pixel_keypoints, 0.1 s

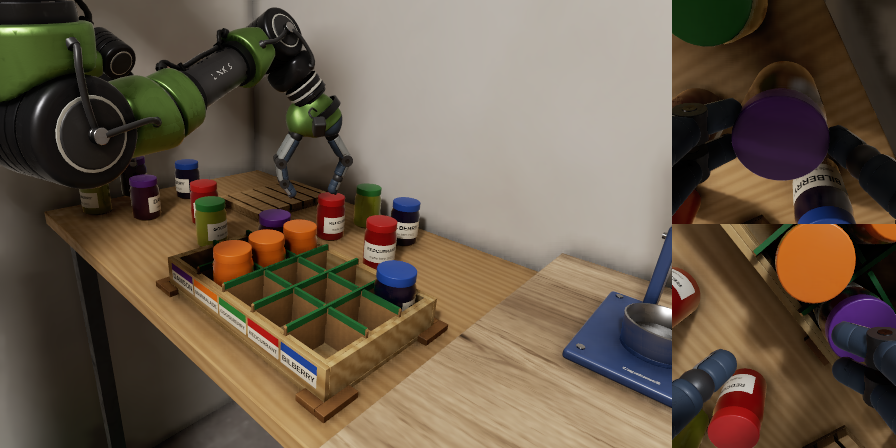R -41 -65 766, -5 93 37, -97 4 -23, 56, tips 0 -37 145, 12 36 147, -12 36 147. L -464 -151 1022, -5 92 38, -17 -38 91, 46, tips 0 31 144, 12 -32 146, -12 -32 146. Base. Camera 380, 5 -92 -38

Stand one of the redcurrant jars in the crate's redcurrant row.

R523339508540443512495446506t500500500i500500500m500500500 L287275472298356468289363479t500472490i500523494m500523494 B500500500
